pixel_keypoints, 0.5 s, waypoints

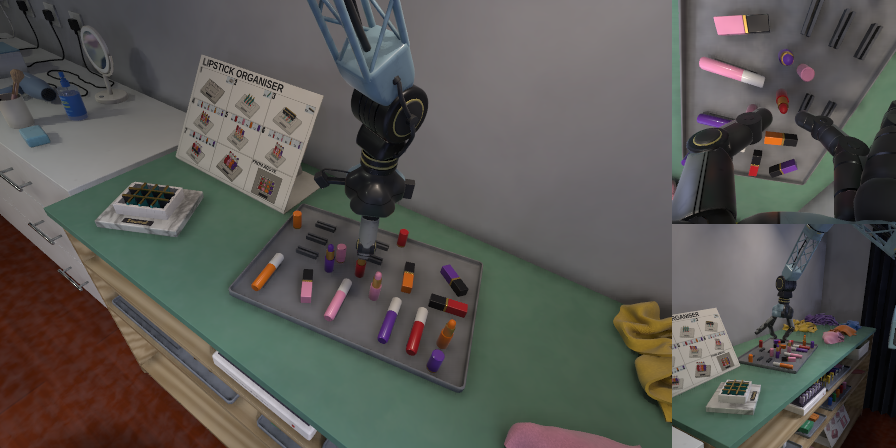R 57 31 699, -6 71 70, 12 -69 72, 27, tips 0 -27 176, 30 122 159, 0 24 178, -30 122 159. Camera 581, 8 -76 -65

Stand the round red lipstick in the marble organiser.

R533479546525555544526532537t500500500i500503497m500500501r500504497
